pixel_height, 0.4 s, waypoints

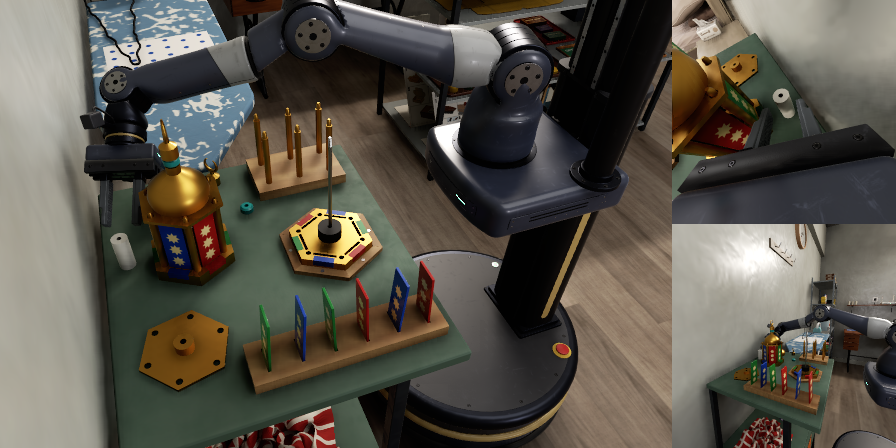R -344 613 666, 5 54 -84, -100 0 -6, 37. Base. Camera 683, 0 68 73, 100 0 0

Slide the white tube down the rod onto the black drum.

R120239050 B500500500
